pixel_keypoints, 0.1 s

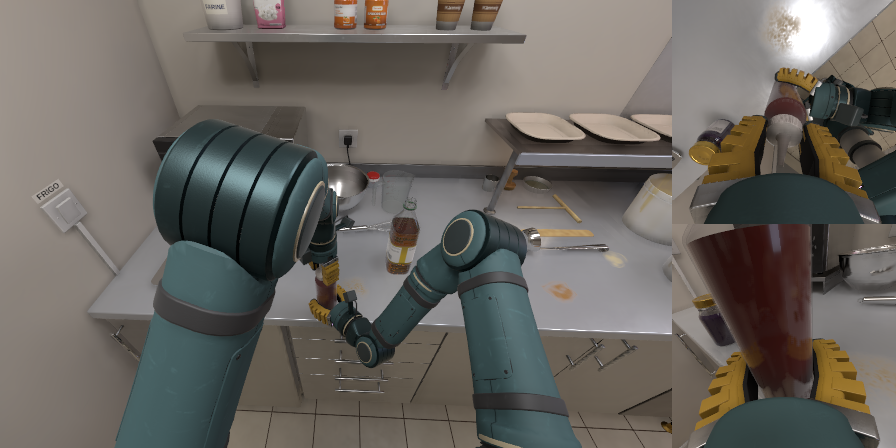R -29 205 759, -60 -38 70, 79 -41 45, 51. L -31 113 667, 2 76 65, 57 53 -63, 35. Camera 714, 0 -76 -65

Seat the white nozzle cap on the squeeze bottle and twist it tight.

R516651501480618504498600498 L483515506491577510481560499
